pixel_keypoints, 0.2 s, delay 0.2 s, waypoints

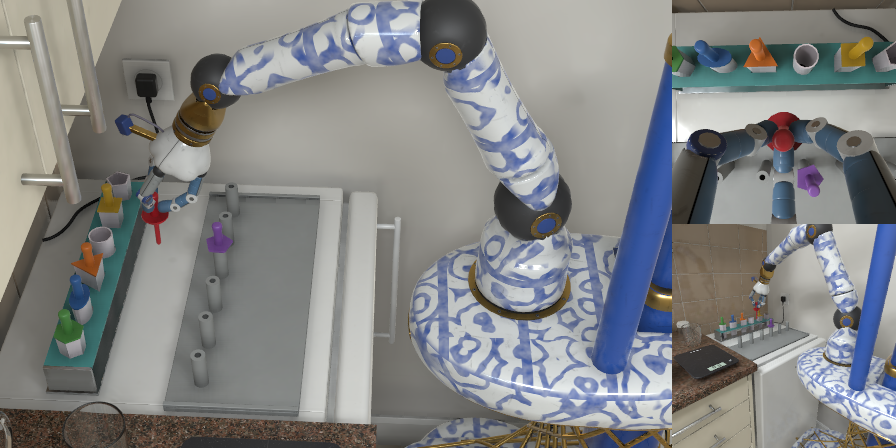R -273 -35 1575, -44 63 63, 51 -40 76, 11, tips 0 -14 146, 12 6 146, -11 6 146. Base. Camera 2091, 0 -74 -68

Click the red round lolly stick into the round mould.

R299359519272444521281437515t500509496i488493493m511494493 B500500500
